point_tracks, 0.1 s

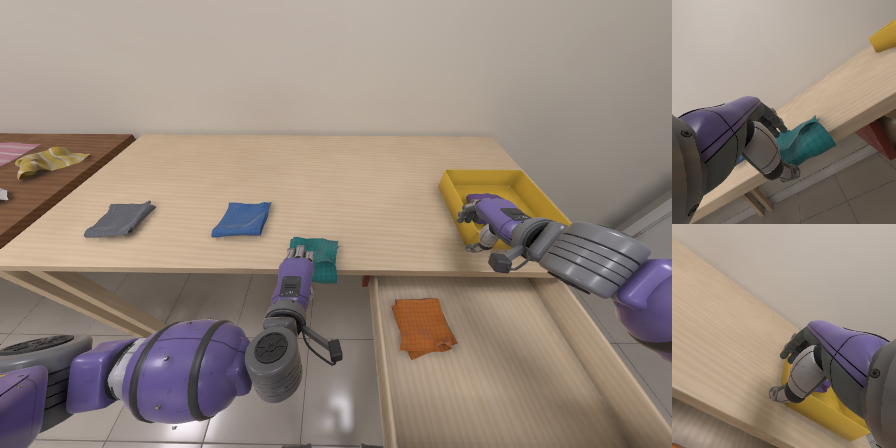R 285 18 485, 0 38 93, 0 -93 38, 49, tips 15 14 124, 21 79 125, 4 79 125, -13 80 122. L -65 115 510, 0 16 99, -1 99 -16, 57, tips 15 -11 125, 21 -83 125, 4 -83 125, -13 -83 122. Base. Head 0 48. Camera 1290, 0 -67 -74
0: (505.6, 206.7, 0.374)
1: (470.2, 246.8, 0.472)
2: (463.2, 216.8, 0.499)
3: (0.015, 0.014, 0.124)
4: (0.021, 0.079, 0.125)
5: (0.004, 0.079, 0.125)
6: (-0.013, 0.080, 0.122)
10: (297.5, 278.0, 0.392)
11: (305.9, 291.2, 0.504)
12: (306.8, 256.4, 0.517)
13: (0.015, -0.011, 0.125)
14: (0.021, -0.083, 0.125)
15: (0.004, -0.083, 0.125)
16: (-0.013, -0.083, 0.122)
base: (0.000, 0.000, 0.000)
head: (0.002, 0.837)

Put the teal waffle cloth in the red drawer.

0: (505.5, 206.8, 0.375)
1: (470.1, 246.9, 0.472)
2: (463.1, 216.8, 0.499)
4: (0.021, 0.078, 0.125)
5: (0.004, 0.078, 0.125)
6: (-0.012, 0.079, 0.122)
10: (298.2, 295.2, 0.396)
11: (306.8, 294.8, 0.516)
12: (307.0, 260.9, 0.515)
16: (-0.013, -0.084, 0.122)
